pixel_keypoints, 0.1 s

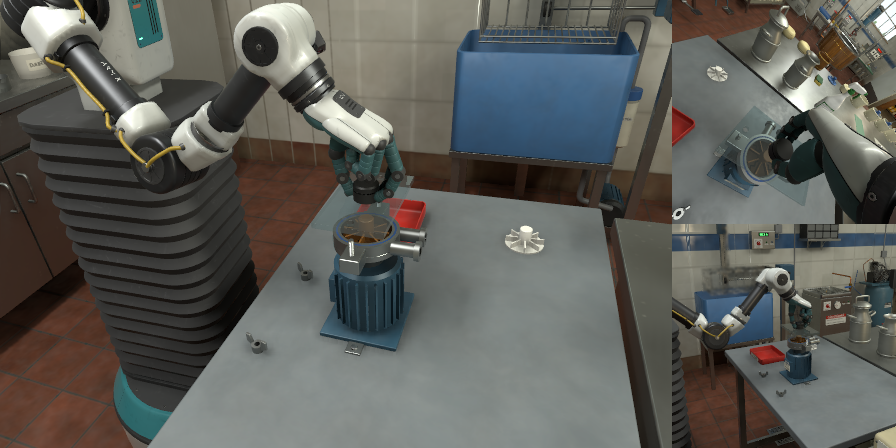R 39 -49 675, 6 85 53, 96 11 -27, 28, tips 14 26 124, 23 70 125, 6 69 125, -10 42 56, -22 42 51. Base. Camera 552, -6 -84 -53

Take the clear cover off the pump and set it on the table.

R521294473512426472537430478t503526491i499488497m500489496r500500500l500500500 B500500500
